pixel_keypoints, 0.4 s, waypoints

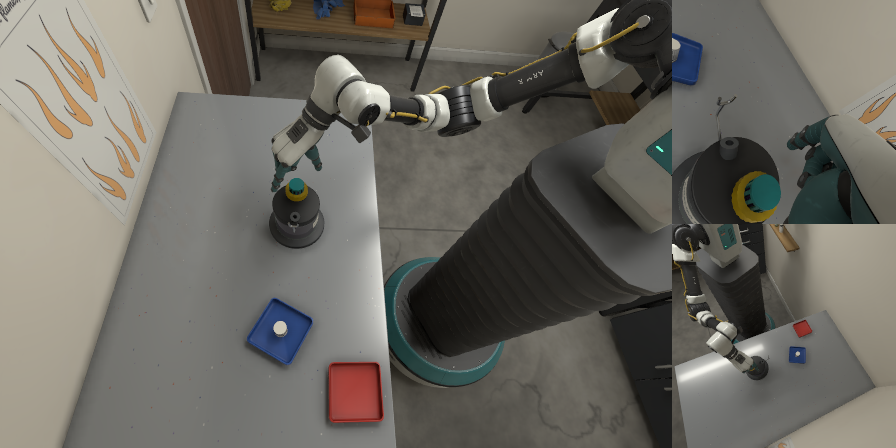R -87 -104 725, -8 47 88, -83 46 -33, 68, tips 15 -10 124, 16 103 125, 6 43 75, -10 40 66, -21 39 60. Base. Camera 1605, 9 -47 -88

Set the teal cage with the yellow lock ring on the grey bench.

R456353489473413474448426492t499521501i499478501m500500500r500500500l500500500
